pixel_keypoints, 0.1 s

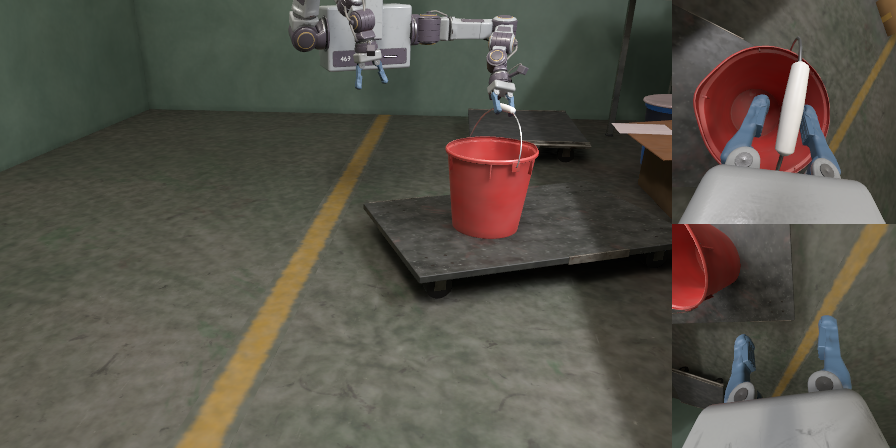R 107 -427 1711, 17 93 33, -92 27 -29, 72. L 515 -348 1733, 3 94 -35, -94 -9 -33, 32. Base. Camera 872, -2 -92 -39

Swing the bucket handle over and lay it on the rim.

R528227500548284500520293500 L675285510664322500686339511
